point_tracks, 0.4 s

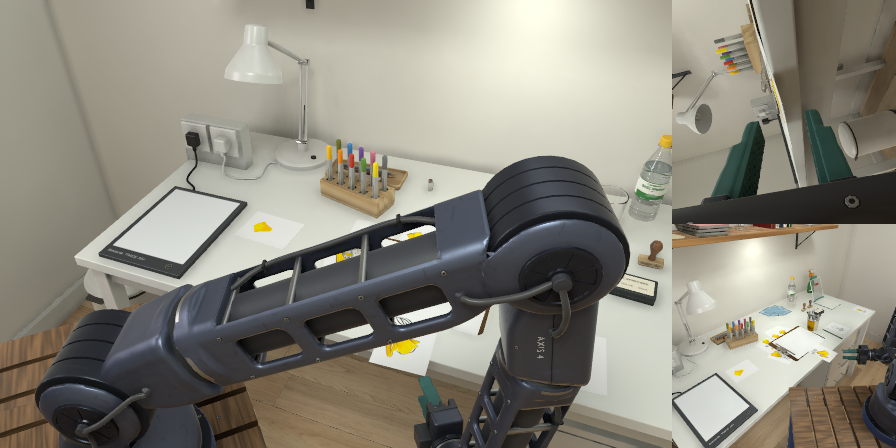R 159 300 1018, -17 -47 87, 6 87 49, 34. Camera 862, -3 -80 -60
0: (447.3, 446.1, 0.915)
1: (424.9, 380.3, 1.005)
2: (424.3, 402.6, 1.032)

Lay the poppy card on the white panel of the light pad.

0: (444.5, 440.4, 0.924)
1: (422.6, 375.7, 1.014)
2: (422.1, 398.0, 1.041)
